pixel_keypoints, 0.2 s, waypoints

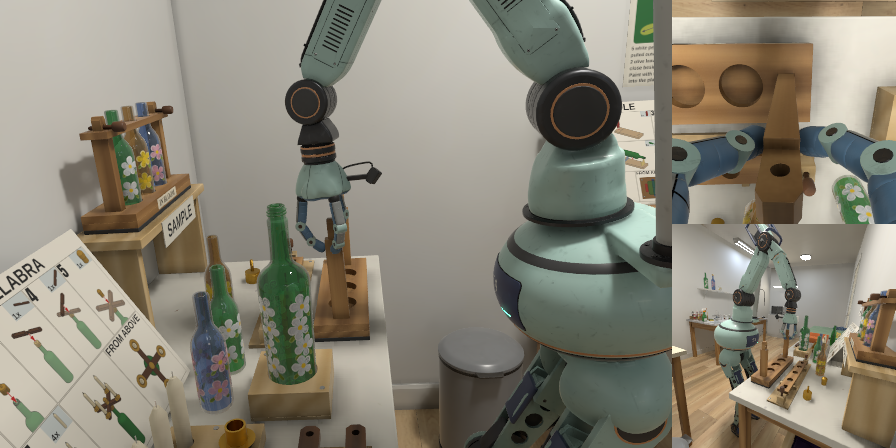R -10 36 978, 12 95 27, -53 29 -79, 18, tips 0 -19 146, 15 8 146, -13 7 145. Base. Camera 507, -6 -95 -31

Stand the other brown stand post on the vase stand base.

R488433494499528491491534503t501507497i493492496m503498499 B500500500
